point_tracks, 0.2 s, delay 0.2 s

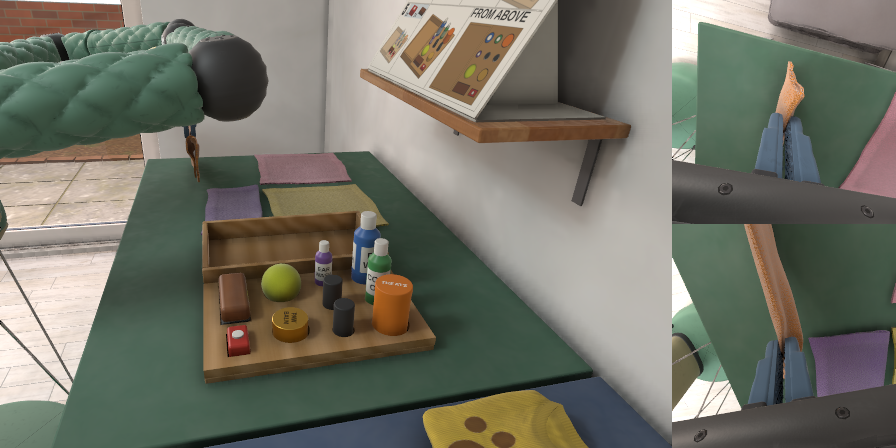R -364 -228 1159, -5 90 44, 97 -7 25, 5. L -411 -304 1312, -4 90 44, 97 -8 25, 5. Base. Camera 460, 4 -90 -44
0: (184.4, 82.2, 1.106)
1: (183.9, 131.9, 1.156)
2: (194.2, 131.6, 1.162)
10: (185.0, 71.0, 1.259)
11: (193.9, 115.1, 1.315)
12: (184.8, 115.3, 1.308)
base: (0.000, 0.000, 0.000)

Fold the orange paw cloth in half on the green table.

0: (185.3, 87.3, 1.111)
1: (185.6, 136.5, 1.161)
2: (193.9, 136.3, 1.166)
10: (185.9, 75.8, 1.265)
11: (193.8, 119.6, 1.320)
12: (186.4, 119.7, 1.315)
